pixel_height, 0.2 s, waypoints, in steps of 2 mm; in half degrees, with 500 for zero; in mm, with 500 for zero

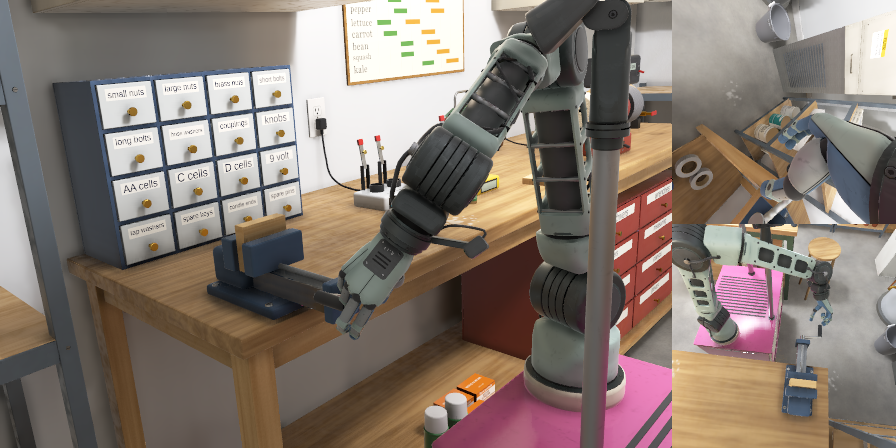R 18 326 730, -21 77 60, -67 34 -67, 52, tips 12 7 104, 20 71 105, 5 72 105, -8 34 56, -17 33 50. Camera 1297, -2 27 96, 100 7 0

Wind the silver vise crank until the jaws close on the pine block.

R385315488500500500501t500499500i500501500m500501500r500500500l500500500
